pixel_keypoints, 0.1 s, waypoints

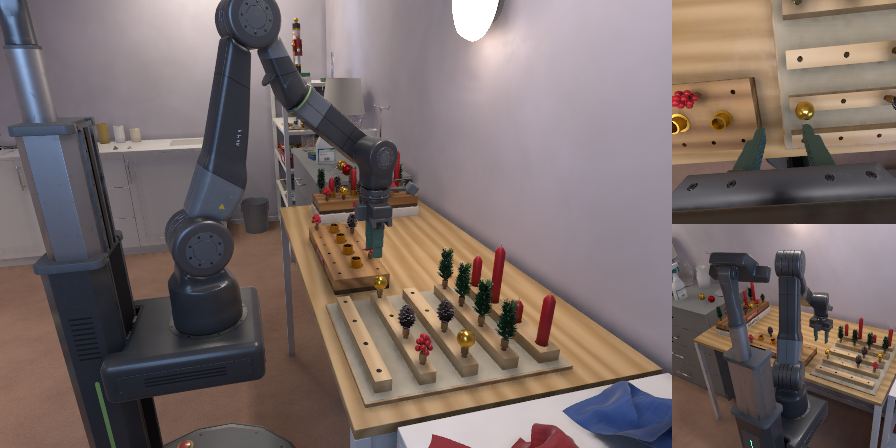R 90 58 996, 1 94 35, 23 34 -91, 46. Base. Camera 550, -1 -94 -35

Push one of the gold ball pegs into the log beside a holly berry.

R545484480539547481548566479 B500500500
